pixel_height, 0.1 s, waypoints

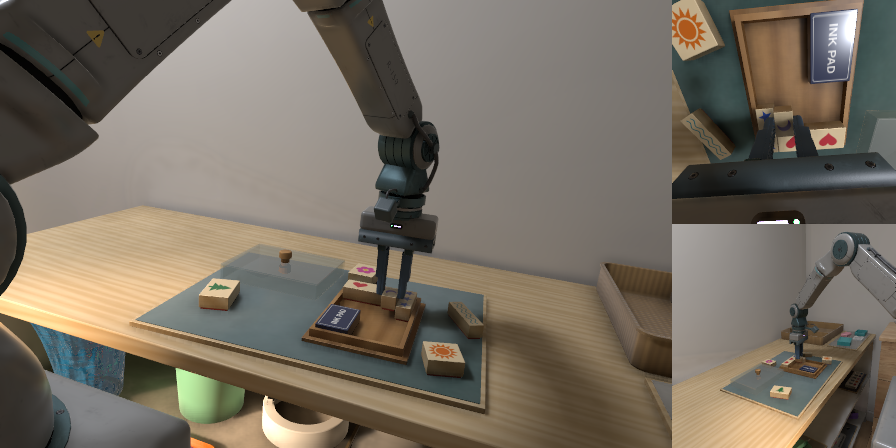R 108 279 678, 0 100 1, -95 -1 30, 22. Base. Camera 341, 2 26 97, 100 -7 0

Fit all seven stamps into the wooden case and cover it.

R391292054500500500478 B500500500
